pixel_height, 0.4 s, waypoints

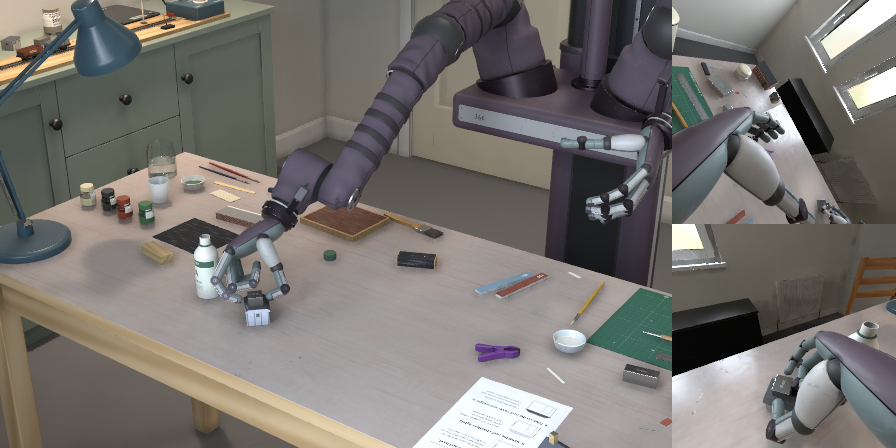R -149 857 1510, 9 79 -60, -99 0 -15, 21, tips 15 15 122, 15 68 123, 7 35 76, -9 32 67, -22 32 60. L 375 627 1511, -98 19 -9, -16 -41 90, 114, tips 15 24 137, 21 -109 141, 4 -109 141, -13 -110 136, -28 -111 118. Camera 889, -1 43 90, 100 2 0

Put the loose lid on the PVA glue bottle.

R250260092500500500502t500499500i499502500m500500504r500499504l500500502 L580171263500500500500
